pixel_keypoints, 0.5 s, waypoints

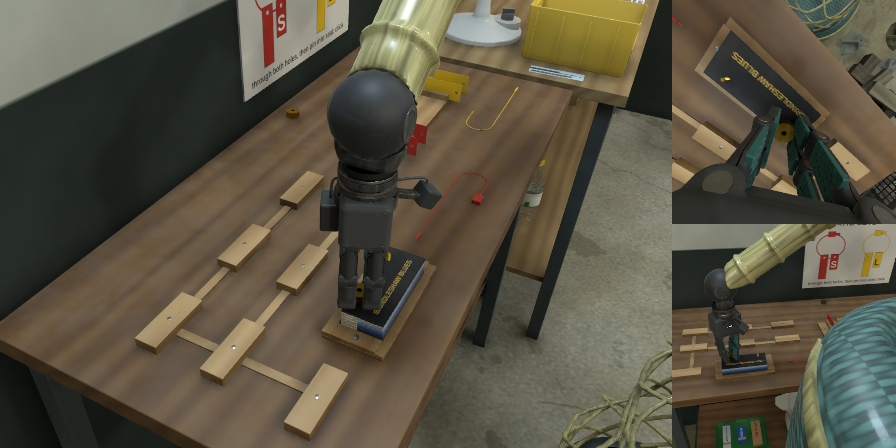R 29 75 753, -3 79 61, -4 61 -79, 21. Camera 580, 3 -79 -61

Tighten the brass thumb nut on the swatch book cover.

R527473499534587484511596515
